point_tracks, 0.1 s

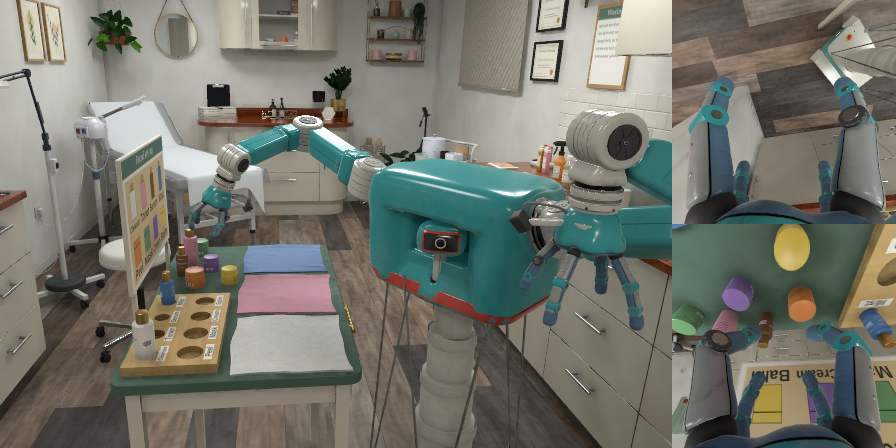R -369 10 1474, -43 87 25, -62 -9 -78, 67, tips 0 -40 123, 40 0 123, 0 41 123, -41 0 123. L 318 101 690, -2 96 29, -66 -24 71, 126, tips 0 73 123, 73 0 123, 0 -73 123, -73 0 123. Base. Camera 1426, 2 -96 -29
0: (220.1, 188.8, 1.444)
1: (216.4, 227.6, 1.508)
2: (191.1, 225.1, 1.441)
3: (0.000, -0.040, 0.123)
4: (0.040, 0.000, 0.123)
5: (0.000, 0.041, 0.123)
6: (-0.041, 0.000, 0.123)
10: (591.7, 212.3, 0.654)
11: (525.4, 282.3, 0.742)
12: (635.6, 320.2, 0.637)
13: (0.000, 0.073, 0.123)
14: (0.073, 0.000, 0.123)
15: (0.000, -0.073, 0.123)
16: (-0.073, 0.000, 0.123)
base: (0.000, 0.000, 0.000)

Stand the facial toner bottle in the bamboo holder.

0: (219.4, 186.1, 1.486)
1: (216.2, 223.9, 1.551)
2: (191.1, 221.1, 1.484)
4: (0.041, 0.000, 0.123)
10: (591.6, 212.4, 0.654)
11: (525.4, 282.4, 0.742)
12: (635.6, 320.3, 0.637)
